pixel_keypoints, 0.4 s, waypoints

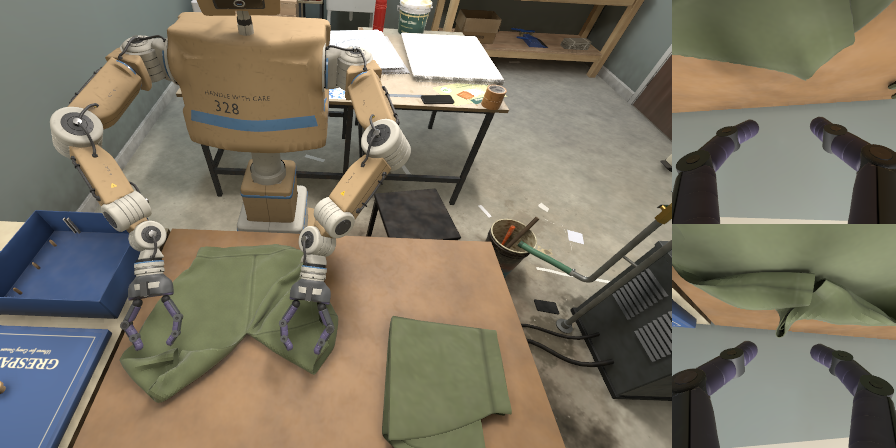R -404 261 737, 13 99 -11, 98 -11 15, 48, tips 0 -32 146, 0 32 147. L -73 273 742, -13 98 -13, 99 12 -5, 46, tips 0 32 146, 0 -31 147. Base. Camera 1630, 4 -65 -75

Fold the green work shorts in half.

R312580484298666483334657484t500496500i500504500 L475587483484672484451664485t500504500i500495500 B500501500
